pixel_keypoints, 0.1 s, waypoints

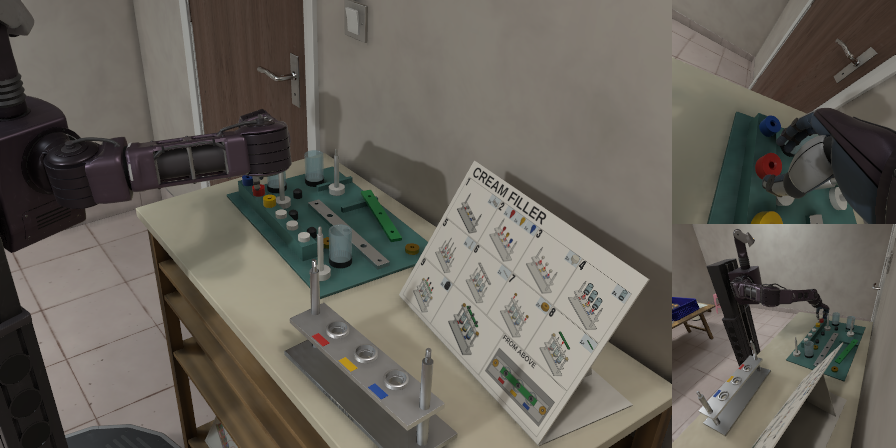R -182 -102 1675, 1 85 52, -6 -52 85, 38, tips 13 14 105, 20 65 106, 5 64 105, -8 34 55, -18 33 50. Base. Camera 862, -1 -85 -52

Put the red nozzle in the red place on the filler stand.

R418372504421449507422434502t500506499i500495500m500495500r500500500l500500499 B500500500
